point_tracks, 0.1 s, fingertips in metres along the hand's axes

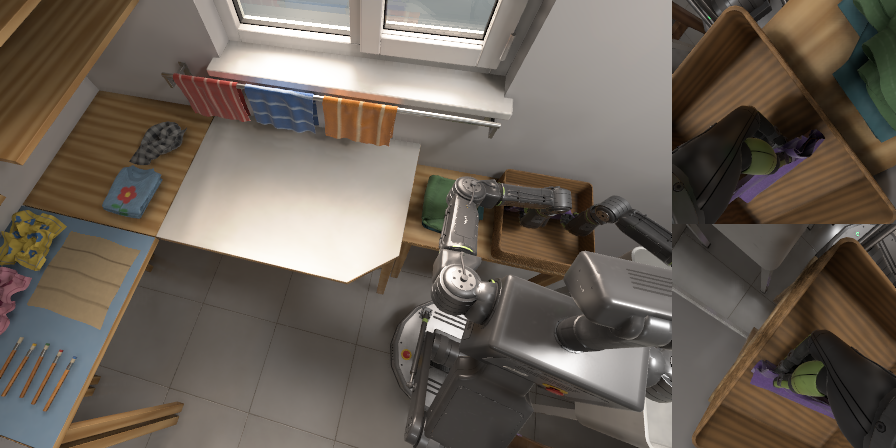R 863 -24 1195, 23 -40 89, -13 89 43, 0, tips 14 40 126, 20 54 127, 3 51 127, -13 47 122, -28 49 109. L 689 -54 1221, 24 -39 89, 12 -90 -42, 0, tips 10 -42 124, 19 -53 126, 2 -52 127, -13 -48 121, -27 -49 109. Base. Camera 1887, -7 -39 -92
0: (589.3, 230.2, 1.089)
1: (575.7, 213.7, 1.191)
2: (573.2, 218.7, 1.200)
3 thumb: (0.014, 0.040, 0.126)
4 index: (0.020, 0.054, 0.127)
5 middle: (0.003, 0.051, 0.127)
6 ring: (-0.013, 0.047, 0.122)
7 little: (-0.028, 0.049, 0.109)
10: (531.7, 220.8, 1.115)
11: (523.2, 205.8, 1.217)
12: (521.2, 210.8, 1.226)
13 thumb: (0.010, -0.042, 0.124)
14 index: (0.019, -0.053, 0.126)
15 middle: (0.002, -0.052, 0.127)
16 ring: (-0.013, -0.048, 0.121)
17 little: (-0.027, -0.049, 0.109)
base: (0.000, 0.000, 0.000)

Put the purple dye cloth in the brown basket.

0: (589.1, 231.3, 1.090)
1: (575.2, 215.1, 1.193)
2: (572.8, 220.1, 1.202)
3 thumb: (0.018, 0.073, 0.112)
4 index: (0.019, 0.033, 0.118)
5 middle: (0.005, 0.041, 0.122)
6 ring: (-0.013, 0.048, 0.122)
7 little: (-0.028, 0.050, 0.109)
10: (531.6, 222.1, 1.116)
11: (522.9, 207.3, 1.219)
12: (520.9, 212.3, 1.227)
13 thumb: (0.018, -0.070, 0.112)
14 index: (0.019, -0.037, 0.119)
15 middle: (0.004, -0.041, 0.121)
16 ring: (-0.013, -0.047, 0.121)
17 little: (-0.027, -0.050, 0.109)
